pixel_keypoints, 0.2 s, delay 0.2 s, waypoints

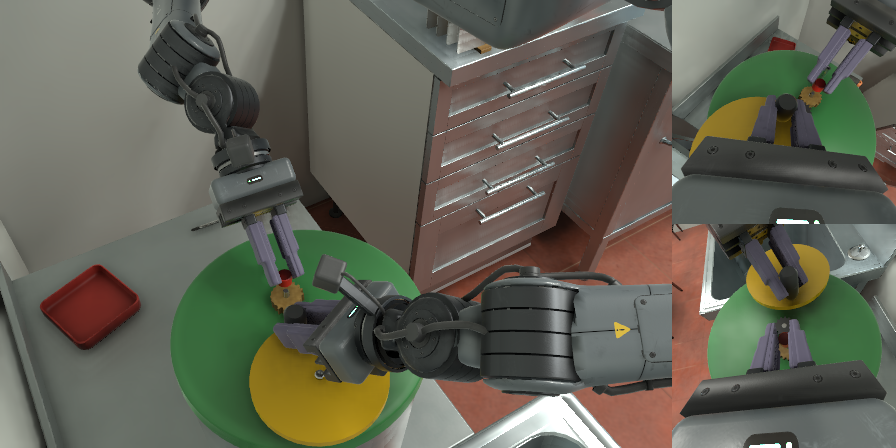R -60 54 780, 35 93 -7, -90 32 -29, 17. L -41 109 728, -66 6 75, 57 -61 55, 23. Base. Camera 920, 0 -67 -74

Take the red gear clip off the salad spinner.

R412421496455562493440570499 L539659499467639491455658508 B500501500
